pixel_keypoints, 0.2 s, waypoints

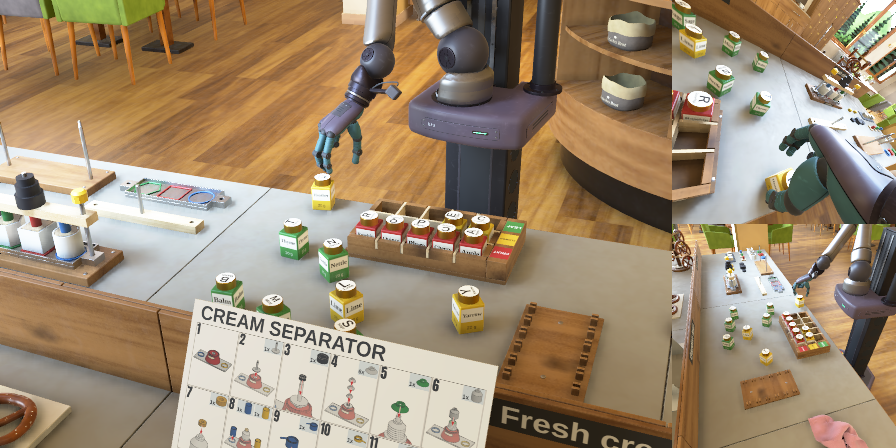R 12 -137 1818, 5 88 47, -85 28 -44, 58, tips 15 10 124, 24 84 126, 7 83 126, -10 41 66, -21 39 59. Base. Camera 881, -5 -88 -48

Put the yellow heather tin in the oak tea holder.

R485335521501402521473415520t500500500i500501500m500501500r500500500l500501499 B500500500
